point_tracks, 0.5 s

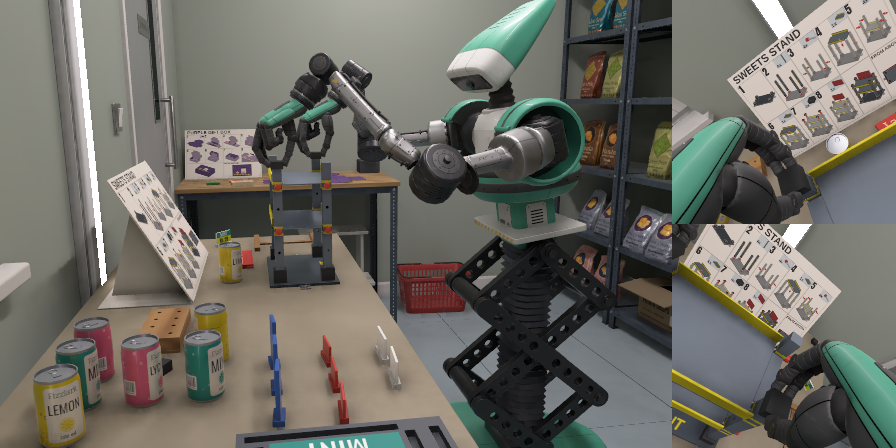R -53 -186 1522, -2 98 20, -99 0 -12, 21, tips 16 28 124, 24 64 126, 6 64 126, -10 43 56, -22 41 51. L -132 -139 1299, -1 97 24, 98 -3 17, 21, tips 15 -27 124, 24 -63 126, 6 -64 125, -10 -43 56, -22 -42 51. Base. Camera 1229, -2 -98 -20
0: (314.8, 102.9, 1.499)
1: (322.2, 150.6, 1.525)
2: (306.2, 150.4, 1.520)
3: (0.016, 0.028, 0.124)
4: (0.024, 0.064, 0.126)
5: (0.006, 0.064, 0.126)
6: (-0.010, 0.043, 0.056)
7: (-0.022, 0.041, 0.051)
10: (273.9, 103.8, 1.270)
11: (284.3, 159.4, 1.303)
12: (265.4, 159.7, 1.295)
13: (0.015, -0.027, 0.124)
14: (0.024, -0.063, 0.126)
15: (0.006, -0.064, 0.125)
16: (-0.010, -0.043, 0.056)
17: (-0.022, -0.042, 0.051)
base: (0.000, 0.000, 0.000)

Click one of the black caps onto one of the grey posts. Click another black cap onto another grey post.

0: (313.3, 109.3, 1.500)
1: (317.8, 156.9, 1.526)
2: (308.1, 156.8, 1.523)
3: (0.023, 0.075, 0.099)
4: (0.020, 0.036, 0.113)
5: (0.005, 0.041, 0.114)
6: (-0.010, 0.043, 0.055)
10: (272.1, 111.5, 1.273)
11: (279.2, 166.8, 1.304)
12: (267.8, 167.1, 1.300)
13: (0.022, -0.075, 0.098)
14: (0.020, -0.037, 0.115)
15: (0.005, -0.042, 0.114)
17: (-0.021, -0.042, 0.051)
